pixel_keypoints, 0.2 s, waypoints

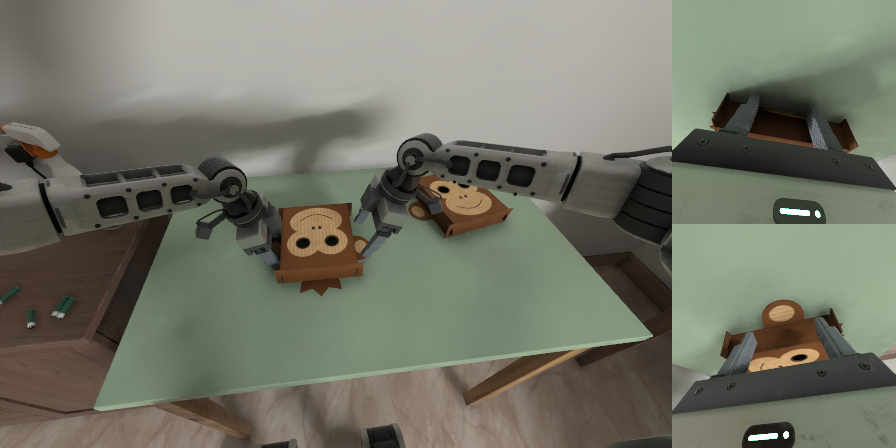R 59 22 580, -38 65 66, 10 73 -67, 82. L -129 56 590, 26 61 75, -13 -75 65, 66. Base. Head -7 47. Camera 488, 0 -68 -74

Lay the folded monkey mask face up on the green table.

R555439464516476461524530456 L413485500440516496440560506 B500500500
